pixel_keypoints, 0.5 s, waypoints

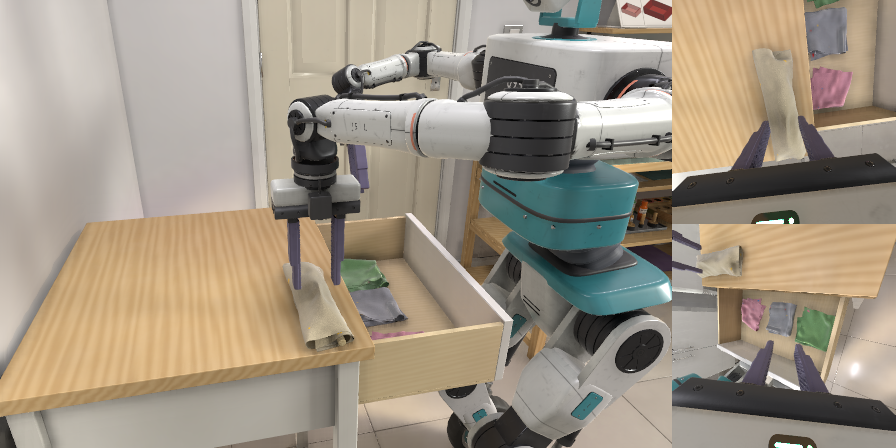R 58 -88 1141, 11 99 -12, -18 14 97, 39. L -32 87 798, -1 91 41, 97 -9 21, 53. Base. Camera 1270, 0 -91 -41

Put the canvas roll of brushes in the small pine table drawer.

R518368500 L479515526507607527451617521 B500500500
